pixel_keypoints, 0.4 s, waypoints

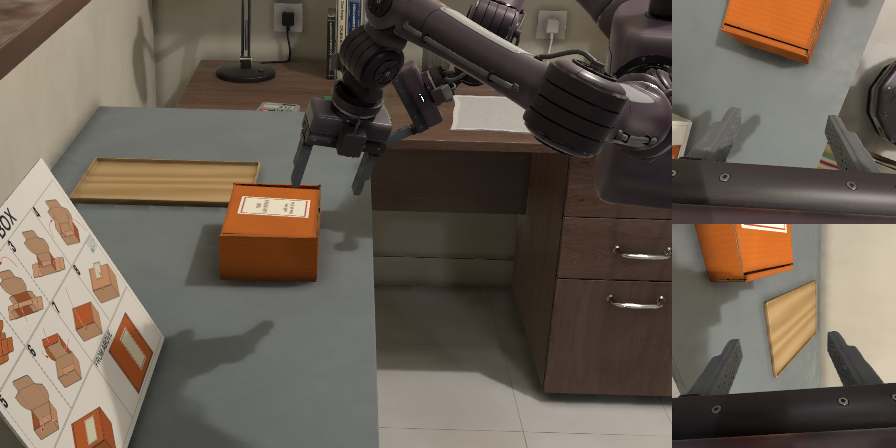R 52 -176 1867, -88 43 20, -48 -81 -34, 80. L -12 -61 1523, -28 75 60, 95 11 30, 80. Base. Camera 739, 2 -92 -39

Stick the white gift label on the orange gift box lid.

done
